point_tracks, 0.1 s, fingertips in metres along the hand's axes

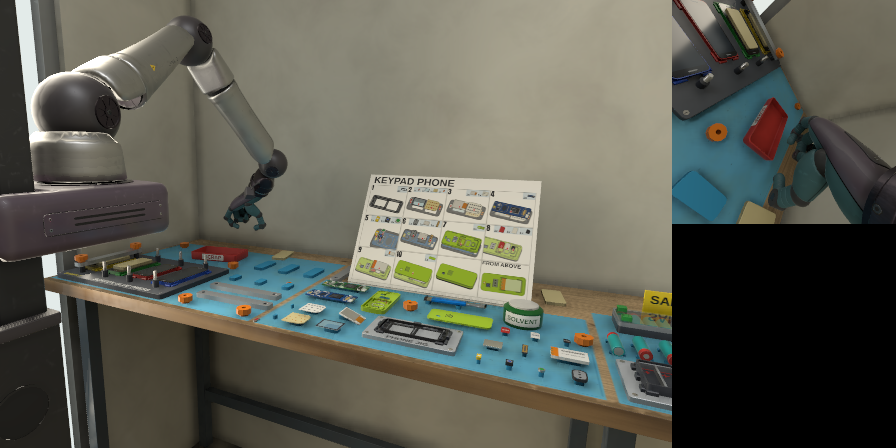R -259 18 1255, 9 86 50, -95 -7 29, 30, tips 16 16 107, 16 78 108, 6 43 74, -10 40 66, -21 39 60. Base. Camera 1130, 2 -99 -17
0: (237.9, 192.5, 1.195)
1: (254.1, 229.8, 1.248)
2: (238.8, 228.5, 1.263)
3 thumb: (0.016, 0.016, 0.107)
4 index: (0.016, 0.078, 0.108)
5 middle: (0.006, 0.043, 0.074)
6 ring: (-0.010, 0.040, 0.066)
7 little: (-0.021, 0.039, 0.060)
base: (0.000, 0.000, 0.000)

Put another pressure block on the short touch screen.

0: (263.2, 196.2, 1.224)
1: (278.3, 231.6, 1.282)
2: (263.0, 230.5, 1.295)
3 thumb: (0.015, 0.016, 0.107)
5 middle: (0.006, 0.044, 0.074)
7 little: (-0.021, 0.039, 0.059)
